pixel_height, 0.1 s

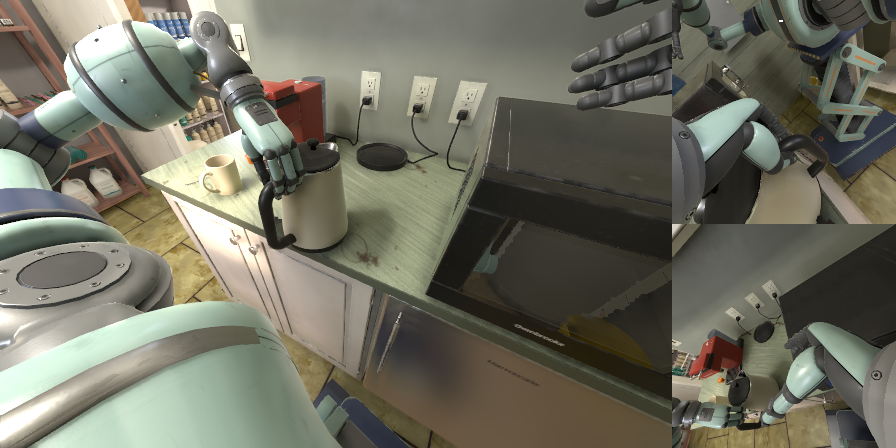R 181 18 202, -73 48 48, 67 38 64, 96, tips 15 -12 123, 21 106 124, 4 106 125, -13 107 122. L -111 235 347, 1 100 0, -71 0 70, 15, tips 19 -32 123, 21 -63 125, 4 -61 124, -12 -61 121. Camera 416, -1 68 73, 100 1 0

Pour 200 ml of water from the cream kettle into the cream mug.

R602039398500500500500 L269181182501520500486t496463481i499526488m500511495r501504498
